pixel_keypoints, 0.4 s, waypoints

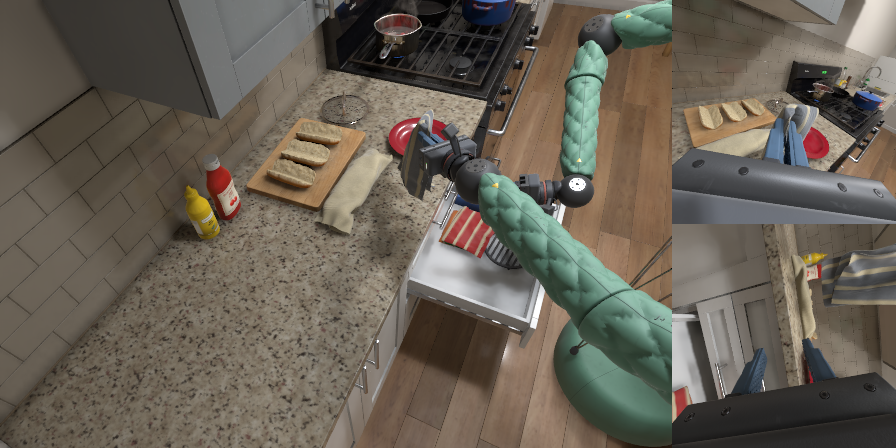R 436 -78 1219, -94 4 34, -28 -64 -71, 50. L 205 -201 999, -34 -57 74, 93 -32 18, 4. Base. Camera 1366, -8 -64 -76

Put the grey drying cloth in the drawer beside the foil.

R711435483663452476664416493 L635349501599322495593327494 B500500500
